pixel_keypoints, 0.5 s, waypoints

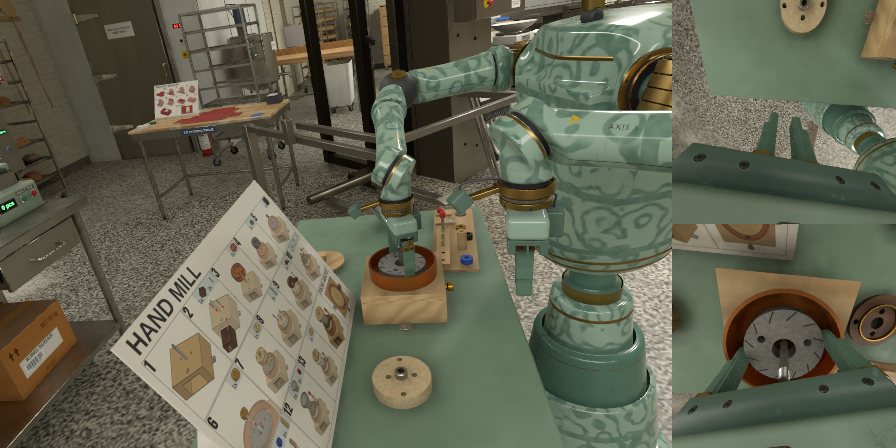R 140 83 989, 14 90 41, -17 -39 90, 100. L 262 81 649, 14 90 41, 29 -43 86, 18. Base. Camera 598, -14 -90 -41

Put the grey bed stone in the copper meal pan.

R560480500574579495556537505 L687467500 B500500500
